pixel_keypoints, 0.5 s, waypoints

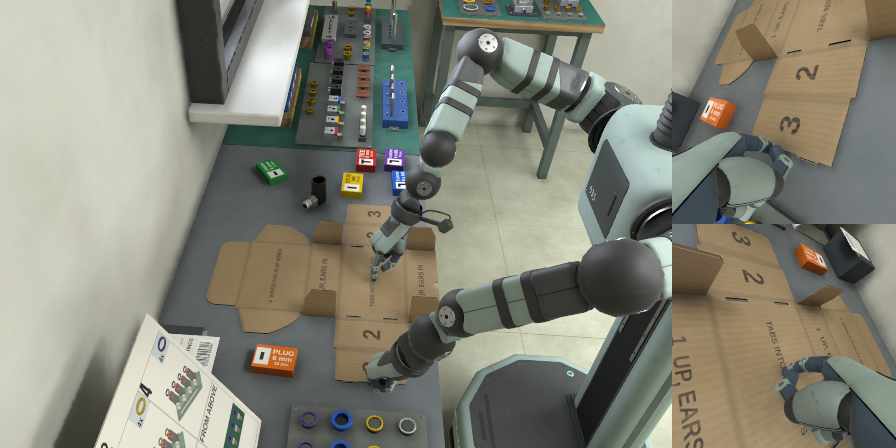R 120 86 1301, 17 69 70, -89 41 -18, 0, tips 27 65 79, 23 90 102, 5 34 54, -8 32 50. L 101 291 1063, 19 82 54, 84 15 -52, 0, tips 27 -65 79, 18 -88 104, 4 -34 54, -8 -31 50. Base. Camera 936, 3 -75 -66

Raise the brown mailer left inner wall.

R548508506560560507552566507t500500500i501503499m500500500r500500500 L548649492563727493553722493t500500500i513493497m500500500r500500500 B500500500
